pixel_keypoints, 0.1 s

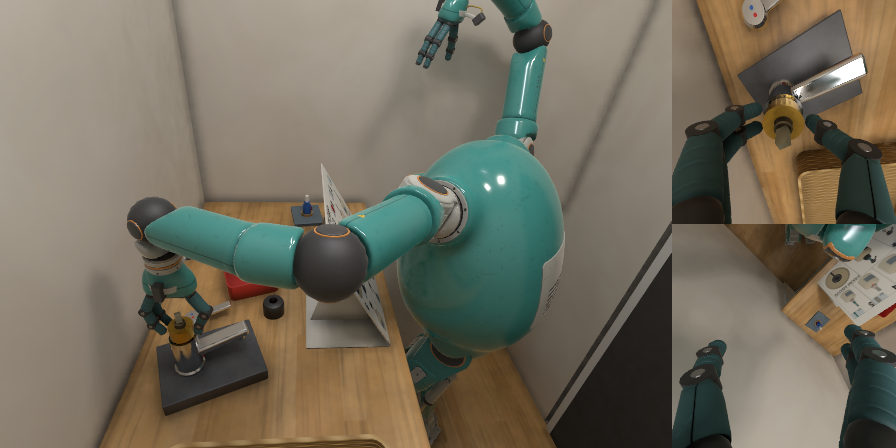R 270 -446 1012, -20 74 64, -64 40 -66, 126, tips 0 -75 146, 12 74 147, -12 74 147. L -290 190 706, -5 83 55, 99 10 -7, 48, tips 0 33 146, 12 -32 147, -12 -32 146. Base. Camera 703, 5 -84 -55

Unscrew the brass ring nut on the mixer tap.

R617177500 L334581504361655504331650504t500495500i500505500m500505500 B500500500
